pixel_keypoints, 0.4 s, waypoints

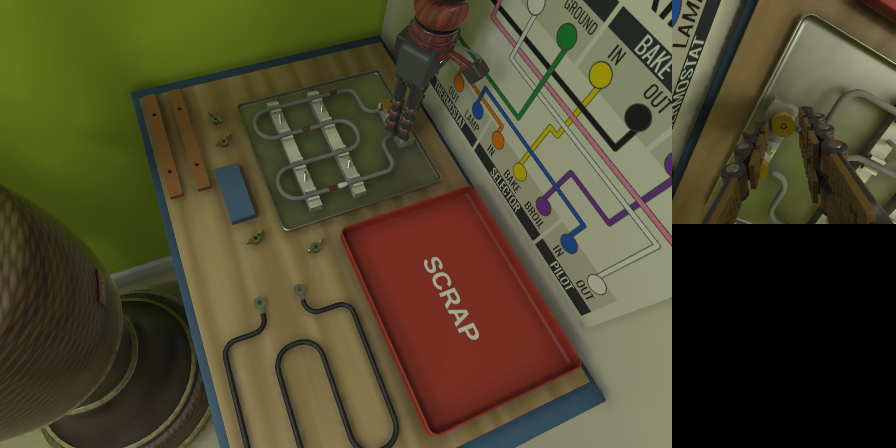R 124 -187 745, -6 45 89, -61 69 -39, 30. Camera 651, 7 -44 -89

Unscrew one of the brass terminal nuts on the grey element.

R582274516576349503556349525
